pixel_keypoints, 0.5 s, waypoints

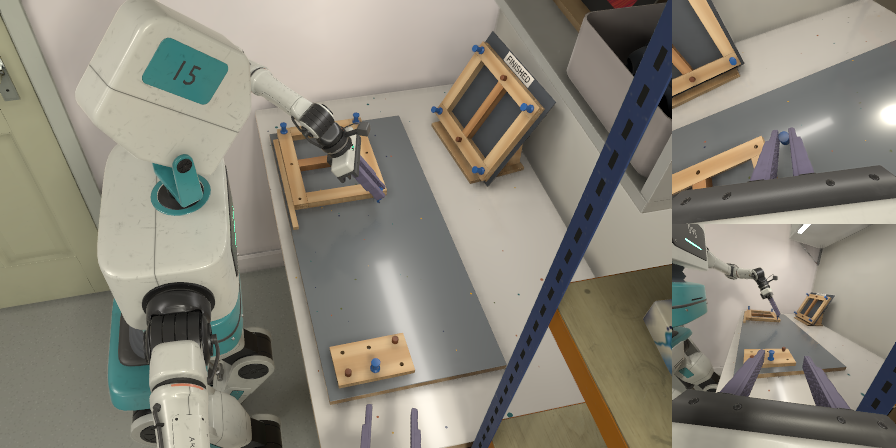R 100 346 1148, 9 -61 79, 100 7 -6, 70. L 105 -82 1556, 57 56 60, -7 76 -64, 18. Base. Camera 1230, 0 -64 -77

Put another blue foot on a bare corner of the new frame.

R552866500 L515382523542431526542422518 B500500500
